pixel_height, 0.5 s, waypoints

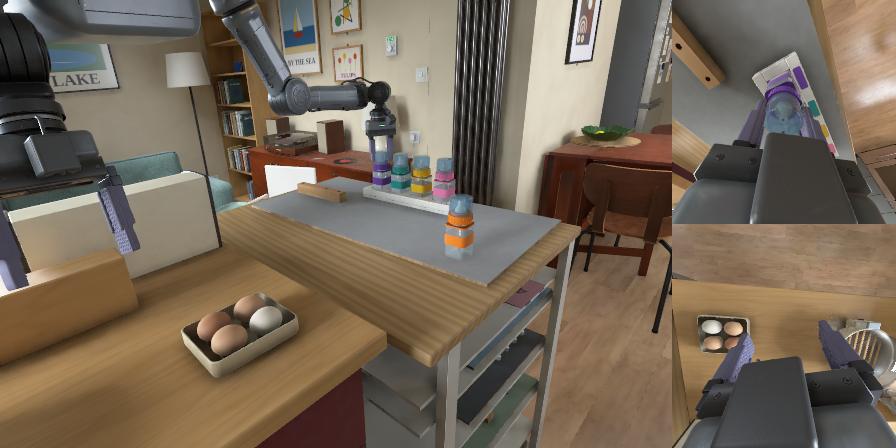R -274 157 351, 23 94 -25, -55 -9 -83, 94. L 136 286 1321, 0 100 0, 99 0 11, 48. Base. Camera 436, -3 37 93, 100 7 0

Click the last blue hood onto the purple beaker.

R076256279 L380154154500500500514
